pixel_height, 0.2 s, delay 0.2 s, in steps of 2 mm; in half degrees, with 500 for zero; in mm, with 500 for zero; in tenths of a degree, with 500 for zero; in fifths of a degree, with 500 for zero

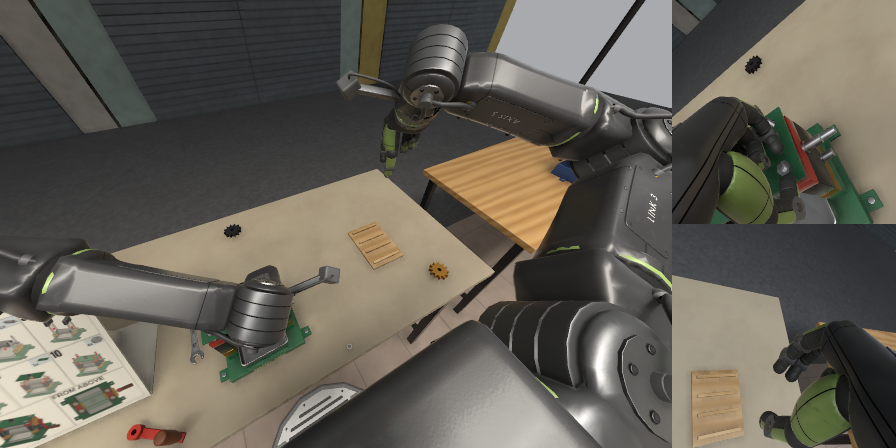R 111 266 422, -1 100 1, 12 0 99, 38, tips 15 21 124, 23 74 125, 6 73 125, -10 40 66, -21 39 59. L -123 465 205, 1 100 0, 47 -1 -88, 12, tips 18 -28 107, 17 -67 109, 7 -43 75, -10 -40 66, -22 -39 60. Base. Head -28 47. Camera 1421, 0 73 68, 100 0 0

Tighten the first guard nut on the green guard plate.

R386163578500500500499t500500500i500500500m500501500r500500500l500500500 L277301478500495501489t503476488i505521488m500500495r500500495l501499495 B500500500
